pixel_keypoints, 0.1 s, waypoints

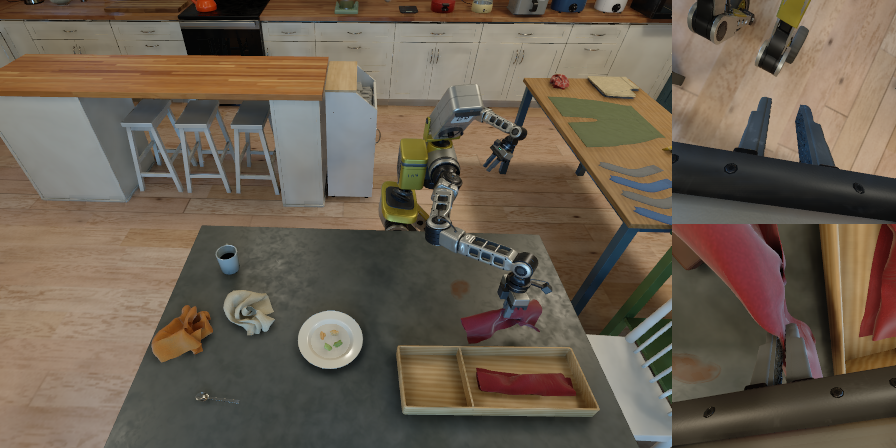R 555 287 1284, 0 80 60, -2 60 -80, 6. L 754 -283 1960, -49 68 55, -20 -69 69, 26. Base. Camera 1210, -1 -73 -68

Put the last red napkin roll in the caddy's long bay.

R678591500666623503669637497 L667385500647410500652418500 B505500500
